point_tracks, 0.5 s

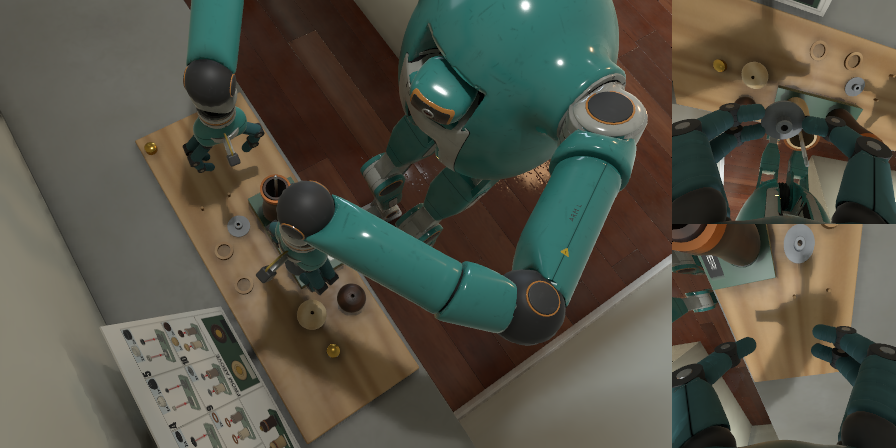R -204 -129 972, -9 33 94, -90 37 -22, 58, tips 0 -38 137, 12 37 138, -12 37 138. L -63 65 860, -11 35 93, -69 -70 19, 36, tips 0 27 129, 12 -26 130, -12 -27 130. Base. Camera 1010, 9 -34 -94
0: (218.6, 121.3, 0.860)
1: (245.9, 147.1, 0.981)
2: (206.4, 161.6, 0.964)
3: (0.000, -0.038, 0.137)
4: (0.012, 0.037, 0.138)
5: (-0.012, 0.037, 0.138)
10: (300.5, 238.8, 0.748)
11: (285.9, 250.3, 0.865)
12: (308.7, 274.3, 0.855)
13: (0.000, 0.027, 0.129)
14: (0.012, -0.026, 0.130)
15: (-0.012, -0.027, 0.130)
base: (0.000, 0.000, 0.000)

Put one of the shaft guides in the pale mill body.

0: (213.8, 128.3, 0.874)
1: (242.6, 160.2, 0.990)
2: (200.8, 160.6, 0.982)
10: (313.3, 197.3, 0.736)
11: (297.4, 221.1, 0.849)
12: (319.3, 233.4, 0.845)
13: (0.000, 0.024, 0.128)
14: (0.012, -0.024, 0.129)
15: (-0.012, -0.025, 0.130)
